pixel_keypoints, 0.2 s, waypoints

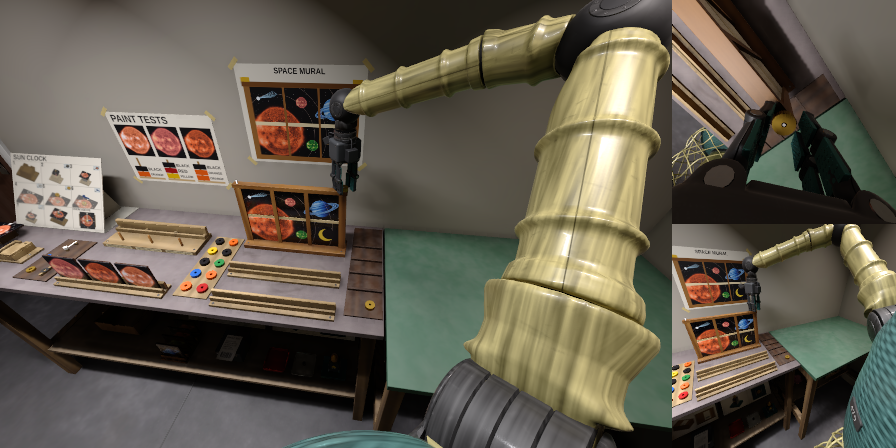R 26 -124 822, 0 80 61, 89 -28 36, 34. Base. Head -38 37. Camera 661, 0 -80 -60

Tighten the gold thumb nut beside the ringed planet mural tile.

R508385501502442505513438498 B501500500 E501499
